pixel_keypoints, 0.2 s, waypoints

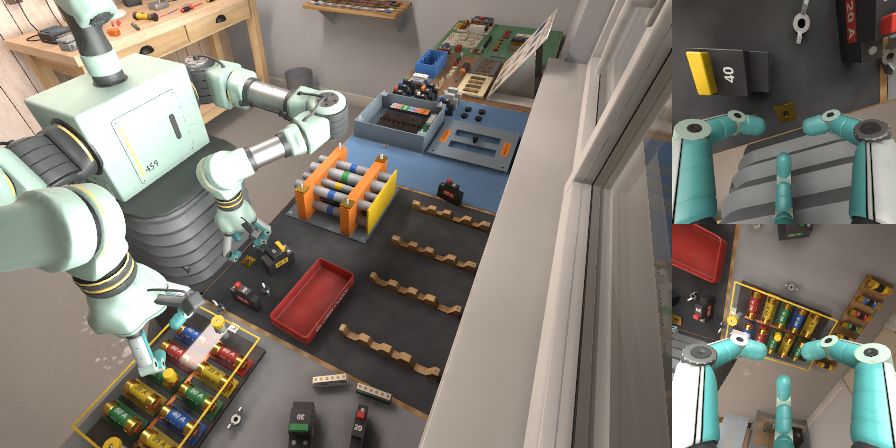R -257 170 528, 3 71 70, -62 57 -54, 42, tips 0 -29 133, 25 14 132, -25 14 133. L -233 59 924, 4 71 71, -33 68 -66, 46, tips 0 31 132, 27 -15 133, -27 -16 133. Base. Camera 1492, -4 -71 -70

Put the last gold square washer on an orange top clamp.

R288600501341650498306694503t500500499i500500500m500500500 L399491516404553518416528511t500500500i500500500m501500500 B500500500
